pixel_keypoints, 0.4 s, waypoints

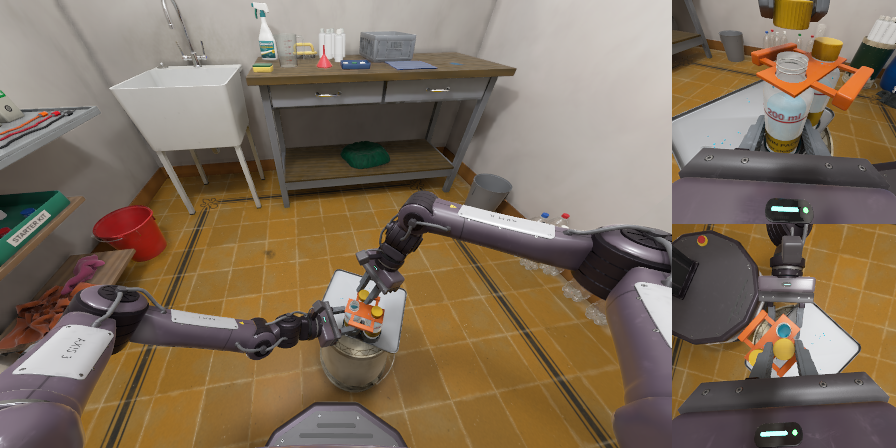R 80 192 614, -36 79 50, -47 -62 64, 30. L 51 290 690, 86 6 50, 35 65 -67, 49. Base. Camera 1150, 0 -72 -70

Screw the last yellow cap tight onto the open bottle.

R550559521529615502521596493 L481649499519653505512626496 B500500500
